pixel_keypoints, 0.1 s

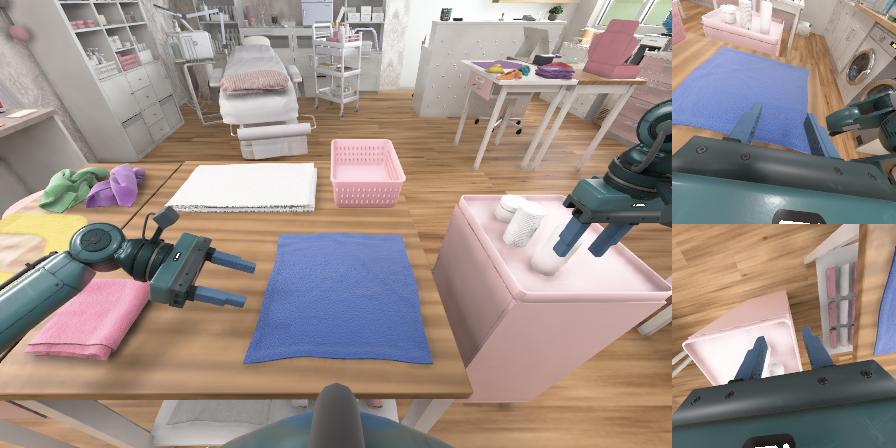R 408 40 447, 0 77 64, -100 0 1, 50. L -157 100 455, 91 31 26, 0 64 -77, 60. Base. Head 0 40. Camera 1279, 0 -77 -64

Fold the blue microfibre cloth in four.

R786443500 L334552504402611516414560497
